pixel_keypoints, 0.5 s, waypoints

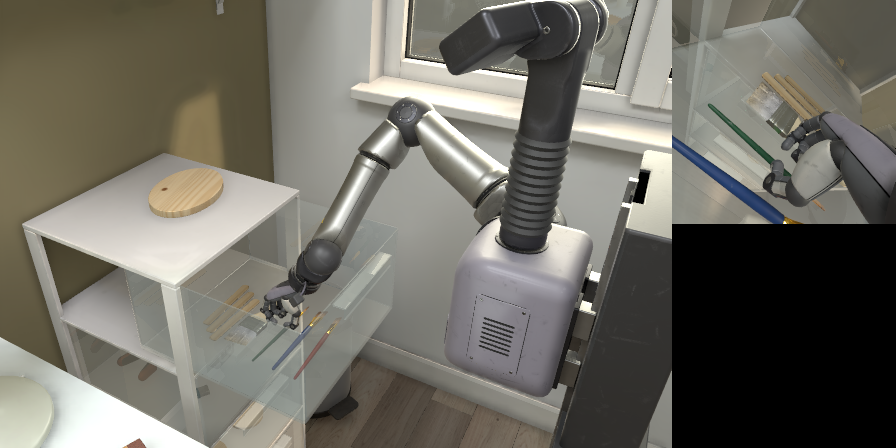R -110 208 1178, 1 93 37, -84 -19 50, 8, tips 14 25 90, 15 54 91, 5 36 62, -8 34 56. Camera 802, 1 -86 -51

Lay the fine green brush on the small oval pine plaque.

R442583509451665507438658510t500500500i500500500m500500501r500500501
